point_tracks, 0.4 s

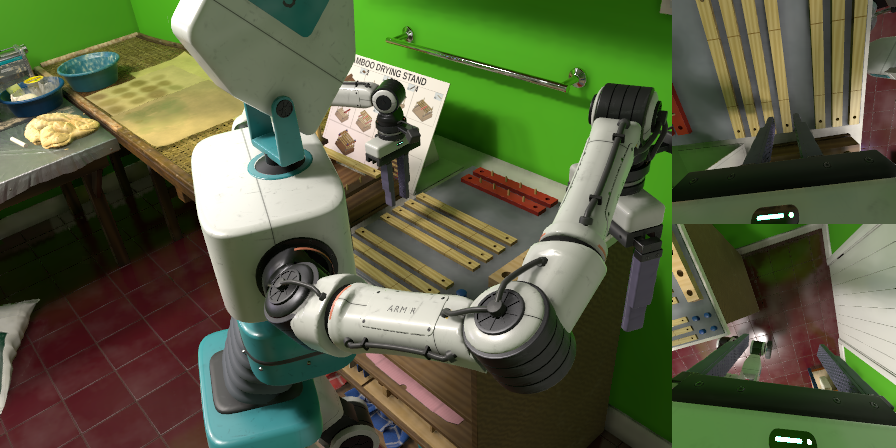R 359 86 871, 13 82 56, 24 52 -82, 128. L 147 -66 1543, 13 82 56, -77 44 -46, 34. Base. Camera 923, -13 -82 -56
0: (610.0, 213.2, 0.804)
1: (570.7, 255.8, 0.932)
2: (634.2, 322.0, 0.810)
10: (392.7, 151.5, 1.475)
11: (388.2, 200.3, 1.530)
12: (404.6, 190.9, 1.555)
base: (0.000, 0.000, 0.000)

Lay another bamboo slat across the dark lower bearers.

0: (610.3, 213.3, 0.804)
1: (570.9, 255.8, 0.931)
2: (634.4, 322.1, 0.810)
10: (417.5, 176.0, 1.436)
11: (412.0, 225.4, 1.490)
12: (428.6, 215.4, 1.515)
